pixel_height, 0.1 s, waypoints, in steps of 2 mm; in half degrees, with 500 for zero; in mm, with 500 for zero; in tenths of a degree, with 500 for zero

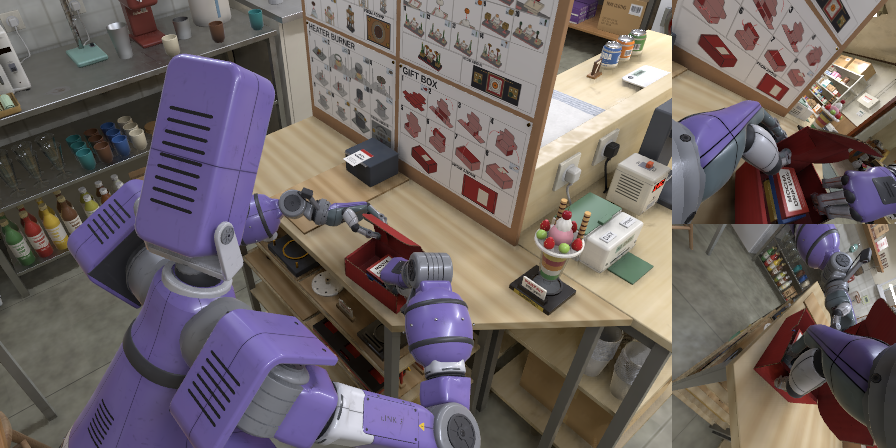R 101 909 789, 26 94 23, -70 2 71, 0, tips 15 37 123, 24 53 125, 7 52 124, -10 43 55. L 52 846 923, 62 30 -72, -76 0 -65, 3, tips 16 -43 119, 21 -59 123, 4 -64 123, -13 -67 122. Base. Camera 1800, -4 66 75, 100 6 0

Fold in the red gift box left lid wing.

R404295442499500500499t503536481i496482491m497484490r500500500 L379235477500500500497t502488495i500511496m500506499r501505498 B500500500
